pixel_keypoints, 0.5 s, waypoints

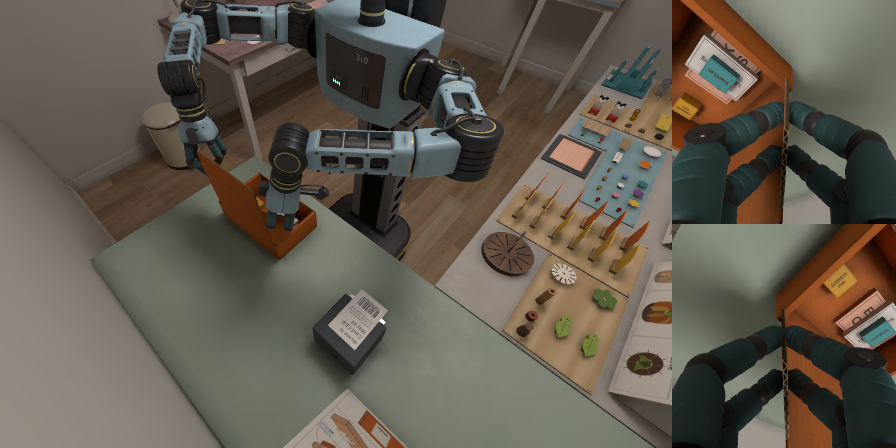R -325 -147 820, 5 76 65, 100 -7 1, 0, tips 19 -6 130, 19 7 130, -19 7 131, -19 -6 130. L -130 -7 719, -24 55 80, 6 83 -55, 0, tips 19 8 130, 19 -5 130, -19 -7 131, -19 6 130. Base. Camera 752, 0 -59 -81

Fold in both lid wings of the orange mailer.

R368348504378415503386418488t500514492i500477487m500477486r500522487 L450433520443490517436477512t500485492i500521487m500524486r500477486 B500500500
